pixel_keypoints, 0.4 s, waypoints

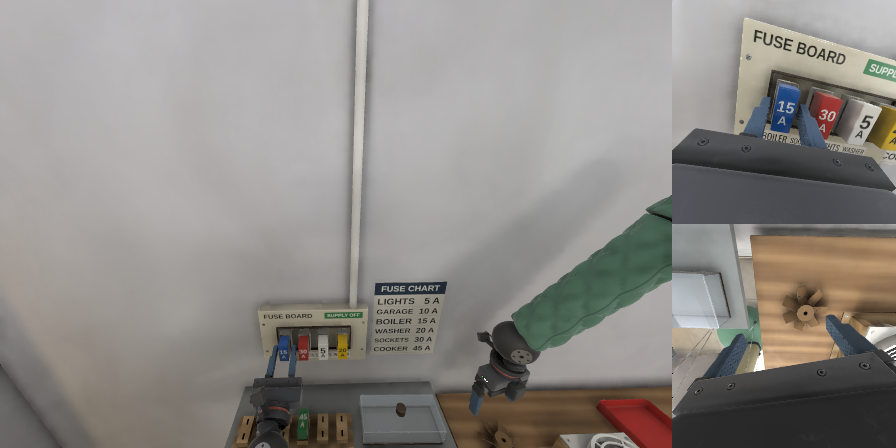R 410 465 587, 0 94 35, 96 -9 25, 110. L -138 341 601, -3 -54 84, 100 -1 3, 38. Camera 1667, 0 -94 -35

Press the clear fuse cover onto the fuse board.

R666714499 L439791414461709449438710449
